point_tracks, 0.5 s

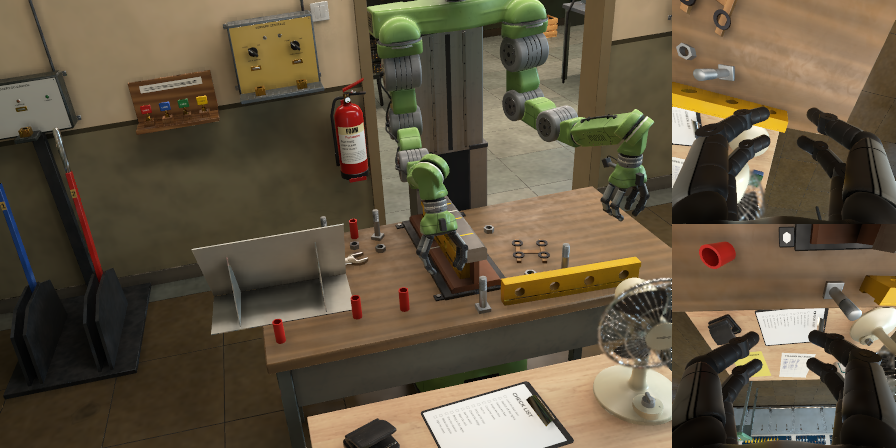R 286 112 1647, 17 97 16, 98 -19 9, 54, tips 18 -35 147, 18 35 147, -18 35 147, -18 -35 147. L 799 -34 1738, 12 85 51, 92 -28 25, 40, tips 18 32 146, 18 -24 145, -18 -24 145, -18 24 145. Base. Camera 1099, -12 -87 -48
0: (436.9, 221.0, 1.628)
1: (429.9, 268.0, 1.643)
2: (457.0, 262.6, 1.650)
3: (0.018, -0.035, 0.147)
4: (0.018, 0.035, 0.147)
5: (-0.018, 0.035, 0.147)
6: (-0.018, -0.035, 0.147)
10: (627.2, 172.2, 1.677)
11: (630.9, 207.7, 1.745)
12: (613.3, 213.8, 1.730)
13: (0.018, 0.032, 0.146)
14: (0.018, -0.024, 0.145)
15: (-0.018, -0.024, 0.145)
16: (-0.018, 0.024, 0.145)
base: (0.000, 0.000, 0.000)

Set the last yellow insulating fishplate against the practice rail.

0: (437.0, 220.9, 1.627)
1: (430.0, 267.9, 1.643)
2: (457.1, 262.5, 1.650)
10: (610.0, 188.7, 1.656)
11: (618.1, 227.0, 1.712)
12: (588.8, 222.6, 1.741)
13: (0.018, 0.036, 0.147)
14: (0.018, -0.036, 0.147)
15: (-0.018, -0.036, 0.147)
16: (-0.018, 0.036, 0.147)
